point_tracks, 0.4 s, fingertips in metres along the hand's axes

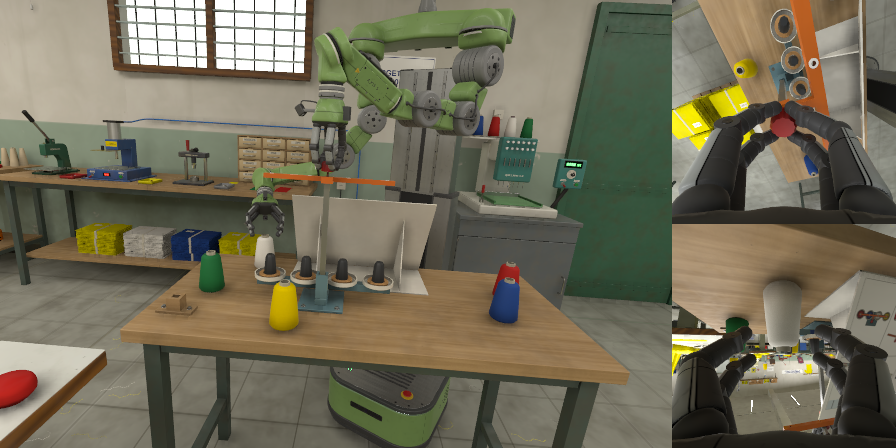R -241 20 1214, 13 78 -62, 98 0 21, 70, tips 18 -43 147, 18 43 146, -18 43 147, -18 -43 146. L -20 -145 861, -6 96 26, 39 -22 90, 2, tips 19 8 146, 18 -10 146, -18 -13 146, -18 11 147. Base. Camera 452, 6 -97 -25
0: (264.1, 202.9, 1.288)
1: (250.8, 229.0, 1.205)
2: (277.7, 229.0, 1.224)
3 thumb: (0.018, -0.043, 0.147)
4 index: (0.018, 0.043, 0.146)
5 middle: (-0.018, 0.043, 0.147)
6 ring: (-0.018, -0.043, 0.146)
10: (329.6, 111.3, 0.830)
11: (328.7, 162.9, 0.871)
12: (325.0, 163.5, 0.851)
13 thumb: (0.019, 0.008, 0.146)
14 index: (0.018, -0.010, 0.146)
15 middle: (-0.018, -0.013, 0.146)
16 ring: (-0.018, 0.011, 0.147)
base: (0.000, 0.000, 0.000)

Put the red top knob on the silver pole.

0: (264.1, 202.9, 1.288)
1: (250.9, 229.0, 1.204)
2: (277.7, 229.0, 1.223)
4 index: (0.018, 0.042, 0.146)
10: (329.5, 116.2, 0.833)
11: (328.5, 167.4, 0.872)
12: (325.1, 168.1, 0.855)
13 thumb: (0.019, 0.002, 0.143)
14 index: (0.018, 0.000, 0.142)
15 middle: (-0.018, -0.003, 0.142)
16 ring: (-0.018, 0.001, 0.142)
